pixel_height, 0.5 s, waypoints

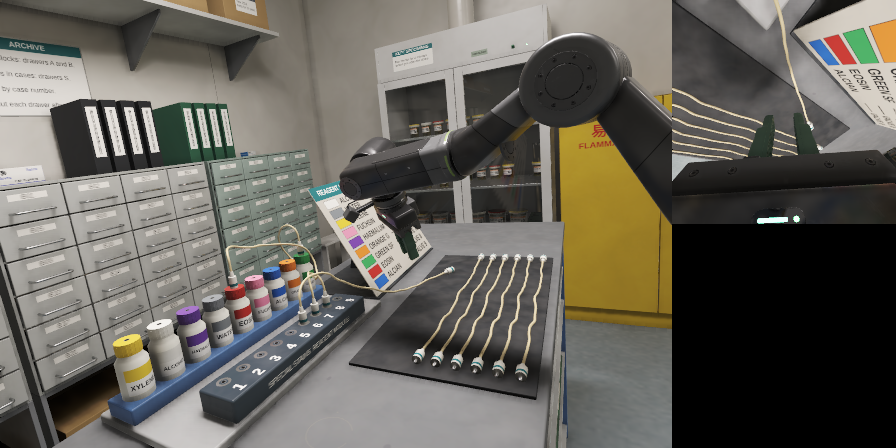R 131 241 847, 26 92 30, -30 -22 93, 23. Base. Camera 356, -2 19 98, 99 13 0

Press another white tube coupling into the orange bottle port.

R434254069504465439500 B500500500
